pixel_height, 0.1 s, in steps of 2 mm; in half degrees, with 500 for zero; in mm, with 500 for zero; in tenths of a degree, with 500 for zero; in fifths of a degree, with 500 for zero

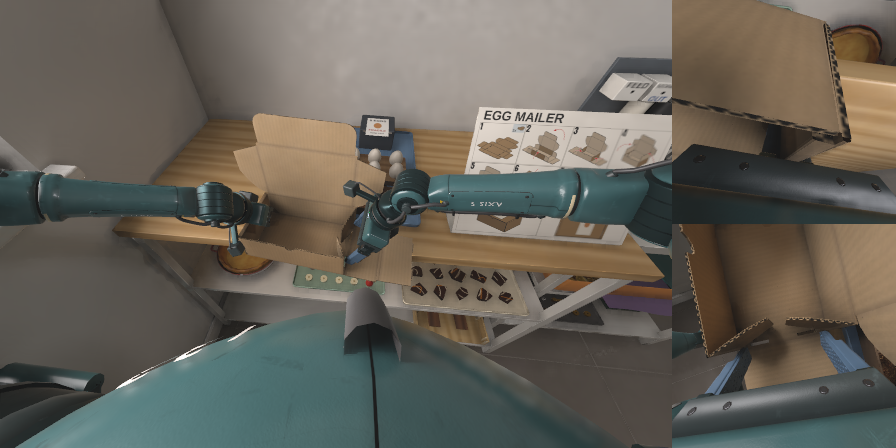R 46 472 345, -39 90 18, 24 -9 97, 96. L -194 487 432, 13 82 56, -97 0 23, 9. Base. Head 6 50. Camera 1356, 0 77 64, 100 0 0

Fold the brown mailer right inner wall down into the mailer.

R370246443501500507514 L262218431500500500491 B500500500
